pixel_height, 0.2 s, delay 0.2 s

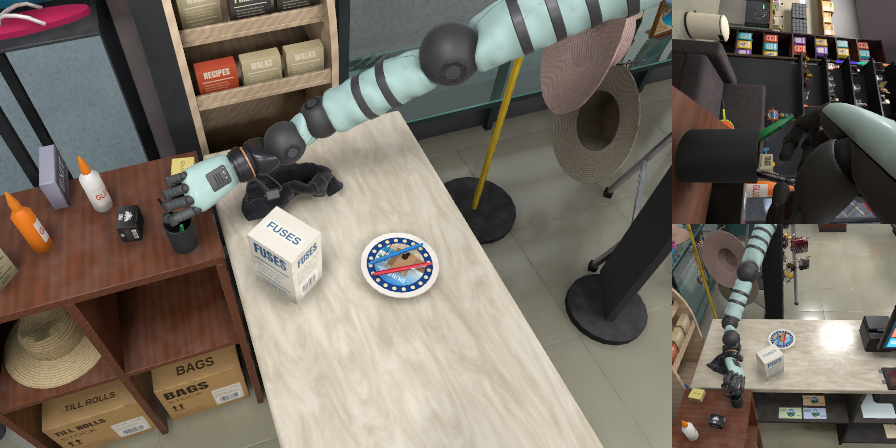R -299 775 641, -88 46 10, -28 -34 -90, 12, tips 15 28 108, 23 65 110, 5 44 74, -11 40 66, -27 38 59. Base. Camera 866, 0 79 61, 100 0 0

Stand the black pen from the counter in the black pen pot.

R163199107500500500501t500500500i500500500m500500500r500500500l500500500 B500500500
